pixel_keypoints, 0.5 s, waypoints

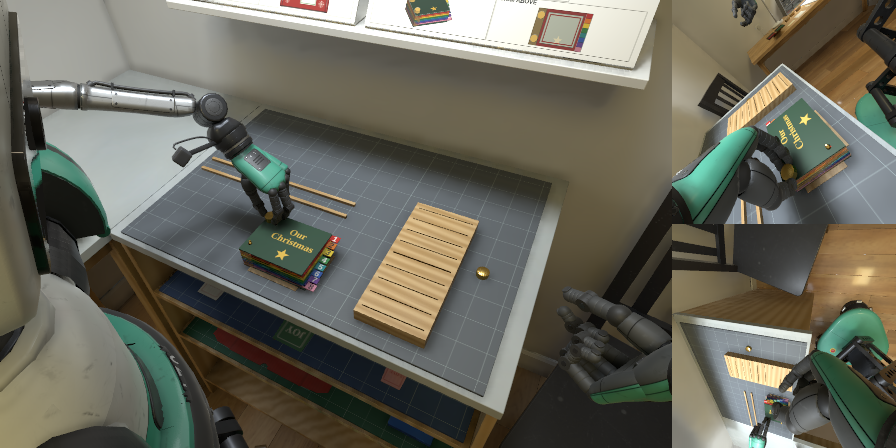R 262 93 492, -42 -53 74, 14 76 63, 6, tips 15 32 124, 15 63 126, 7 44 74, -10 40 66, -21 39 60. L -129 -20 870, 6 70 71, -86 -33 39, 16, tips 16 -32 124, 24 -63 125, 6 -62 124, -9 -40 61, -21 -40 55. Base. Camera 667, -6 -70 -71

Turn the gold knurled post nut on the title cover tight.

R839753500736609497731636503t500500500i500500500m500500500r500500500l500500500 L424411501435478501433489500t500490497i499507498m500505499r499499497l500499497 B500500500
